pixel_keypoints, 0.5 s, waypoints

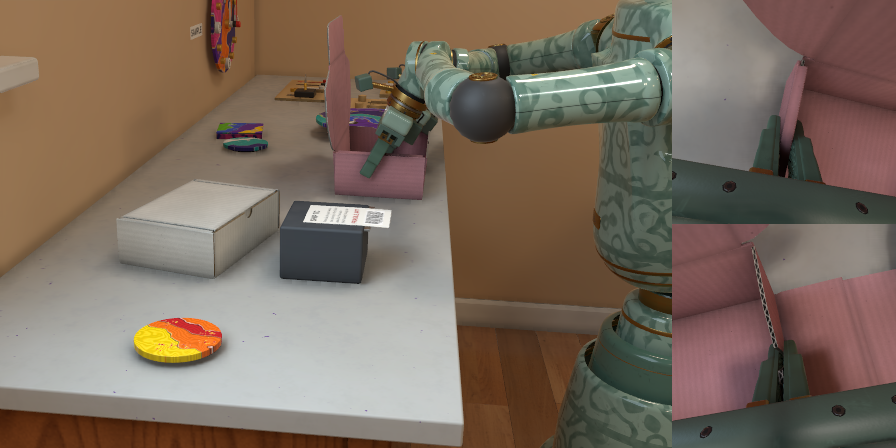R 102 -148 1710, -58 75 33, 13 -32 94, 3. L 57 -98 1482, -47 81 34, 12 -32 94, 9. Base. Camera 1285, 3 -95 -32

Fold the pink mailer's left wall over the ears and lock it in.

R585321501549394499549389502 L562351507529435504527440508 B500500500
